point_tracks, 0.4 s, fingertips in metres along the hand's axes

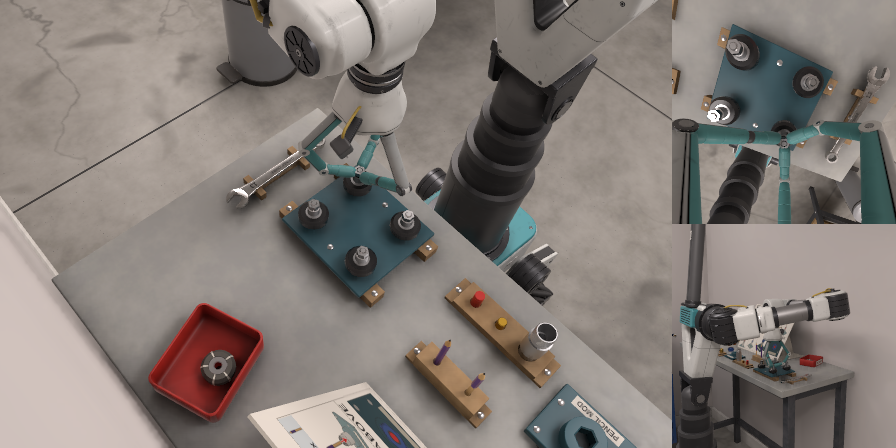R 30 -55 820, -6 52 85, -58 -71 39, 8, tips 0 -11 167, 9 5 167, -9 6 167. Camera 705, 6 -52 -86
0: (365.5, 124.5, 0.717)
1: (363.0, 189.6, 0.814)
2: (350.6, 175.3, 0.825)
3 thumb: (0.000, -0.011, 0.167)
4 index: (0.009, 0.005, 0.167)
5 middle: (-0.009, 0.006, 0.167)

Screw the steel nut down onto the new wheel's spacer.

0: (365.1, 125.1, 0.718)
1: (353.4, 188.1, 0.816)
2: (359.5, 177.4, 0.826)
3 thumb: (0.000, -0.005, 0.163)
4 index: (0.003, 0.002, 0.163)
5 middle: (-0.002, 0.001, 0.163)
